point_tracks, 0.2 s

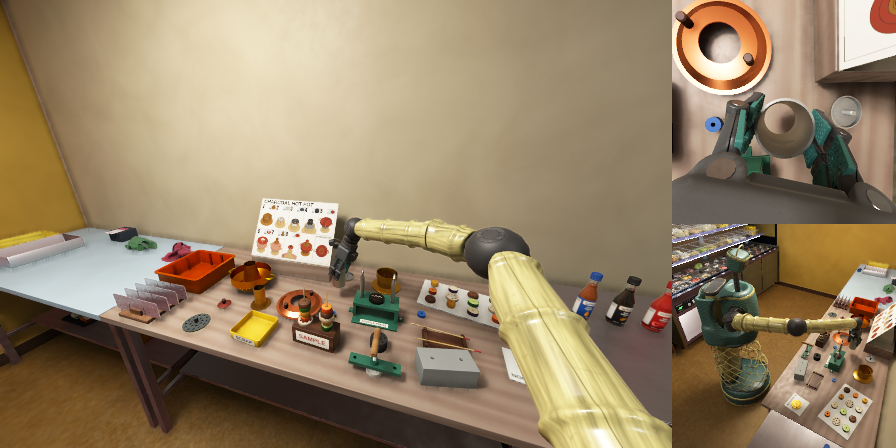R 13 208 992, -27 83 49, 56 -27 78, 59. Base. Camera 1451, 0 -95 -32
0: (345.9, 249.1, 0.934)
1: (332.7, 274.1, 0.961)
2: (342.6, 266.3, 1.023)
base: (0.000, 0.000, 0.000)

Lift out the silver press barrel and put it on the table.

0: (345.4, 257.5, 0.948)
1: (333.0, 281.3, 0.980)
2: (341.8, 274.0, 1.034)
